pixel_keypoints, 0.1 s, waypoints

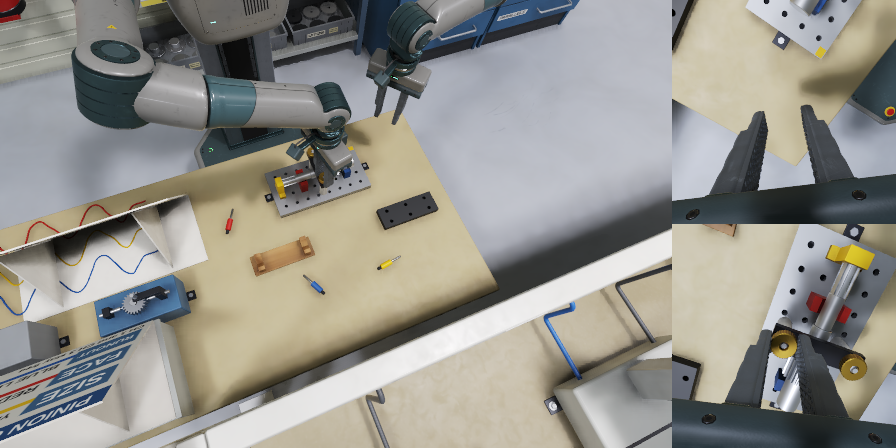R -29 -116 957, -5 38 92, -56 -78 28, 27. L 128 -273 978, -5 37 93, -89 -44 13, 36. Camera 942, 6 -38 -93

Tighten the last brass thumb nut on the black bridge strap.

R489387500488433503487422497 L559285500540329500560342499
